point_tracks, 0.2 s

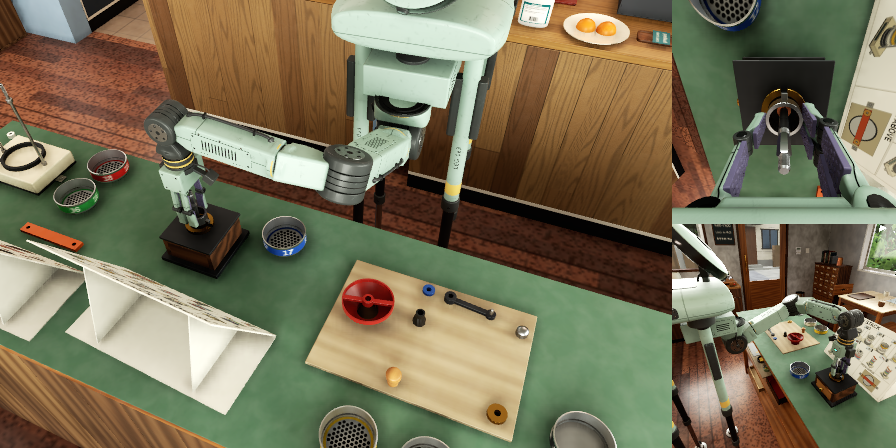R -323 -32 1234, 2 68 73, -40 68 -62, 45. Base. Camera 1812, -2 -68 -74
0: (181.8, 169.8, 1.146)
1: (201.7, 199.9, 1.254)
2: (186.0, 218.7, 1.215)
base: (0.000, 0.000, 0.000)

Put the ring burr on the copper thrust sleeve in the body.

0: (182.7, 171.7, 1.149)
1: (200.8, 203.2, 1.254)
2: (188.0, 218.3, 1.222)
